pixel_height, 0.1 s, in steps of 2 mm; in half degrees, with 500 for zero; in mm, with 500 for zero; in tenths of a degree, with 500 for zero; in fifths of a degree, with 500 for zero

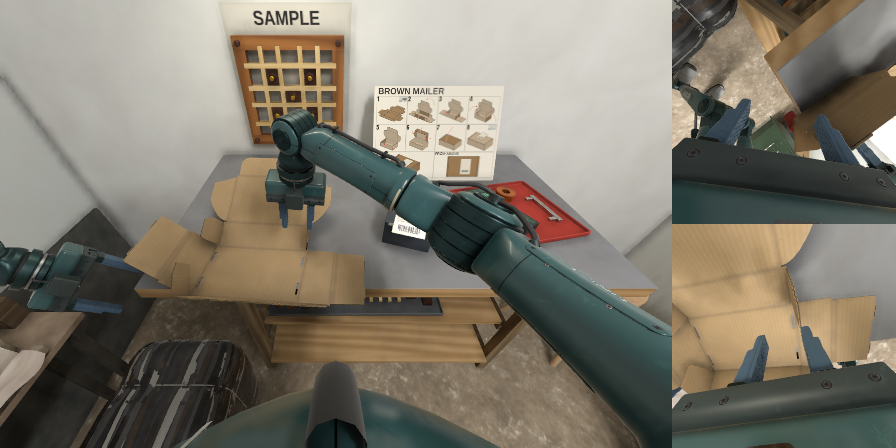R -85 382 429, -9 99 6, 100 9 0, 42. L -432 460 311, 61 75 25, 48 -60 64, 81. Base. Head 0 42. Camera 1351, 0 67 74, 100 0 0

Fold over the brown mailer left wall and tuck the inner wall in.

R304214488499498503500 L124286448478482483504 B500500500
